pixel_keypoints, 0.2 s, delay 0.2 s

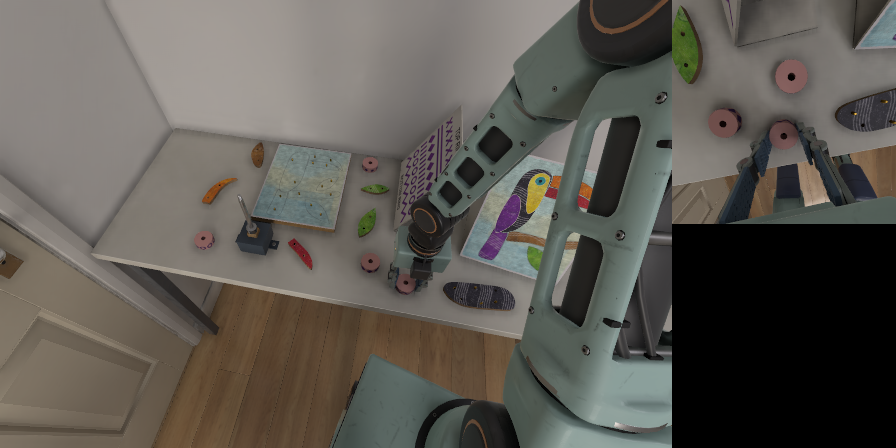R 158 130 746, 0 54 84, 99 12 -7, 44. Base. Camera 721, 0 -55 -84

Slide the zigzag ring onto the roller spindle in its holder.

R573530463549568468575573468 B500500500
